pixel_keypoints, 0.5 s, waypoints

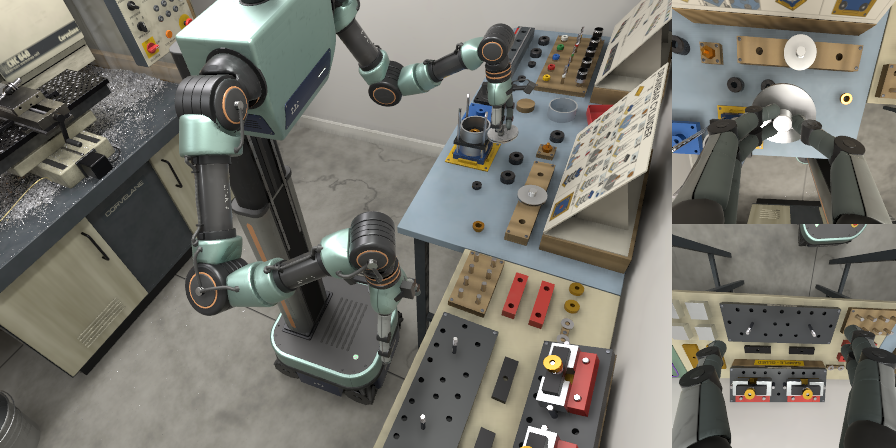R 117 181 855, 26 66 71, 39 -74 55, 126, tips 0 -75 146, 12 74 147, -12 74 147. L 445 -259 1224, 30 69 66, -47 71 -53, 12, tips 0 16 145, 12 -12 146, -12 -13 146. Base. Camera 1866, -15 -66 -74

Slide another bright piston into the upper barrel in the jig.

R549588500548694500573595500 L649241535648305539650298534t500484493i500512495m500514494 B500500500
